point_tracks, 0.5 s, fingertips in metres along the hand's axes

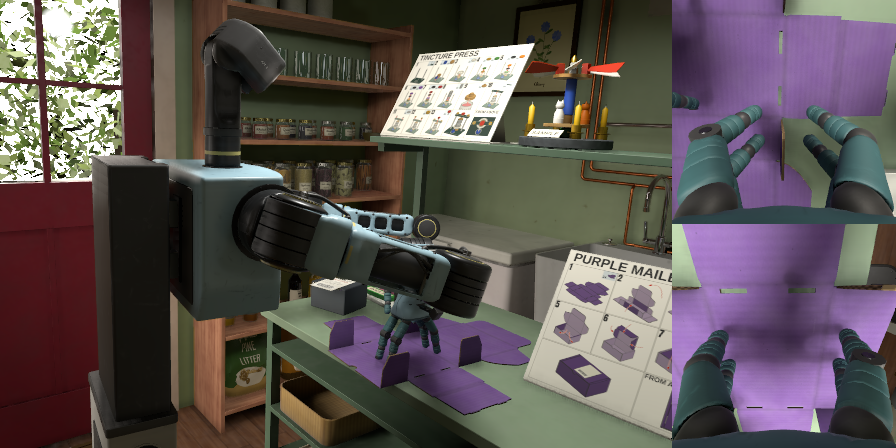R 160 279 1197, -3 98 19, -85 7 -53, 112, tips 18 -66 131, 19 66 132, -19 66 131, -19 -65 131. L 163 222 1354, -26 97 4, -54 -18 82, 45, tips 19 31 131, 19 -31 131, -19 -30 131, -19 31 131. Base. Camera 518, 4 -98 -18
0: (411.0, 297.5, 1.175)
1: (430.4, 344.1, 1.232)
2: (383.7, 355.7, 1.163)
3 thumb: (0.018, -0.066, 0.131)
4 index: (0.019, 0.066, 0.132)
5 middle: (-0.019, 0.066, 0.131)
6 ring: (-0.019, -0.065, 0.131)
10: (413.4, 265.9, 1.349)
11: (392.4, 308.2, 1.381)
12: (409.2, 316.5, 1.327)
13 thumb: (0.019, 0.031, 0.131)
14 index: (0.019, -0.031, 0.131)
15 middle: (-0.019, -0.030, 0.131)
16 ring: (-0.019, 0.031, 0.131)
base: (0.000, 0.000, 0.000)

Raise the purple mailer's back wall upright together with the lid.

0: (405.5, 307.5, 1.176)
1: (424.7, 354.0, 1.232)
2: (377.8, 365.6, 1.163)
5 middle: (-0.019, 0.066, 0.132)
6 ring: (-0.019, -0.066, 0.131)
10: (413.5, 266.0, 1.349)
11: (392.4, 308.3, 1.381)
12: (409.1, 316.6, 1.327)
13 thumb: (0.018, 0.031, 0.131)
14 index: (0.019, -0.030, 0.131)
